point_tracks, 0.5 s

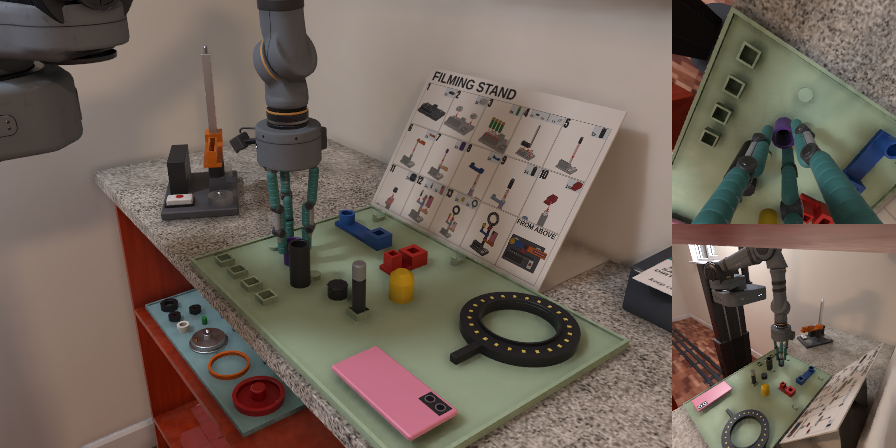R -71 27 1012, 1 90 43, -32 -40 86, 31. Camera 1386, -1 -90 -43
0: (289.0, 171.2, 0.961)
1: (295.9, 246.1, 0.990)
2: (288.0, 233.0, 1.034)

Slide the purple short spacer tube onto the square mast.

0: (288.4, 154.1, 0.948)
1: (294.8, 229.5, 0.981)
2: (288.0, 218.7, 1.019)
